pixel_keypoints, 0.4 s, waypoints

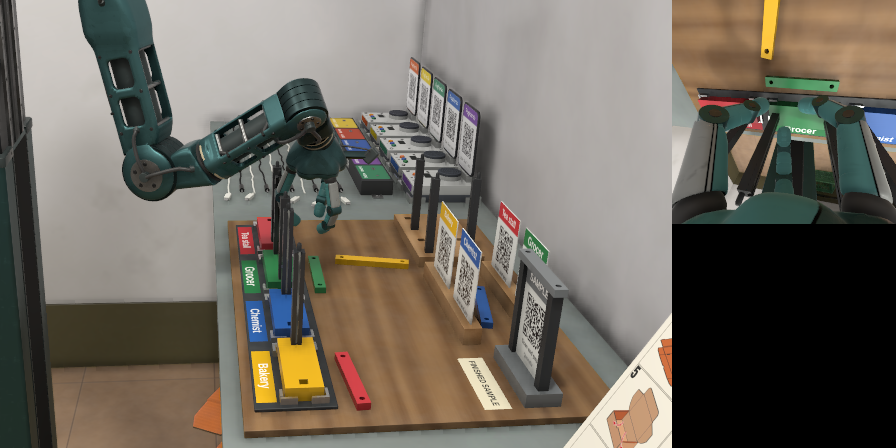R -40 -11 1449, -8 85 51, -39 45 -81, 40, tips 0 -29 152, 24 14 152, -24 14 152. Base. Camera 633, 5 -93 -36

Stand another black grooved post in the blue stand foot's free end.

R541392540540479528531493538t500508498i489494496m511494496 B500500500
